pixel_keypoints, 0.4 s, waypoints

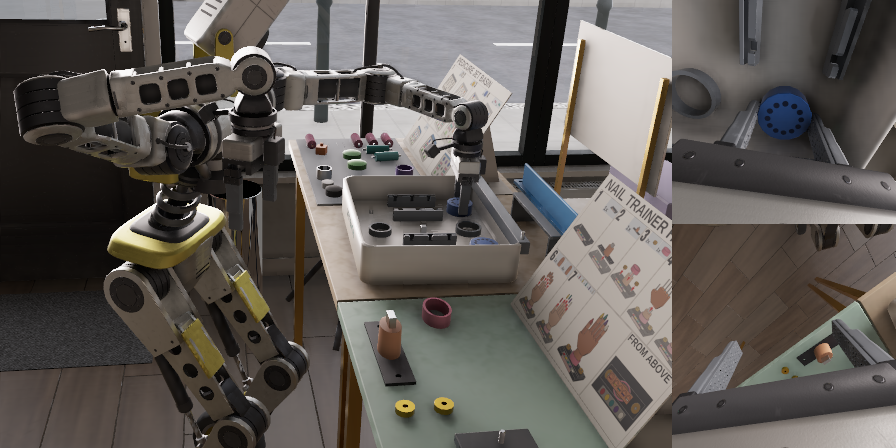R -126 -26 1189, -4 91 41, 34 -38 86, 110. L 287 -48 1792, -3 91 42, -1 -42 91, 58. Base. Camera 740, 4 -91 -42

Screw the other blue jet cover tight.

R417361500 L627394501631461495614474507 B500500500
